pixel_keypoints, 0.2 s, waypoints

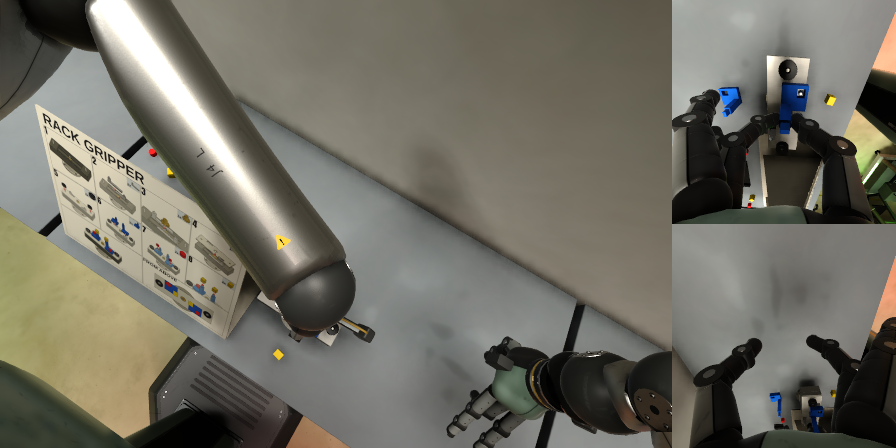R 252 257 552, -11 37 92, -52 77 -37, 52, tips 0 -35 145, 23 103 129, 0 34 147, -23 103 129. L -43 157 586, -9 33 94, -53 78 -33, 8, tips 0 15 144, 23 -78 145, 0 -11 147, -23 -84 143. Base. Camera 1582, 11 -36 -93

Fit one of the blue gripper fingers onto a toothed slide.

R694733500653698498639753502t500500500i500500500m500500500r500500500 L477619508472636509479622504t500486494i500500500m500522489r500495497 B500500500
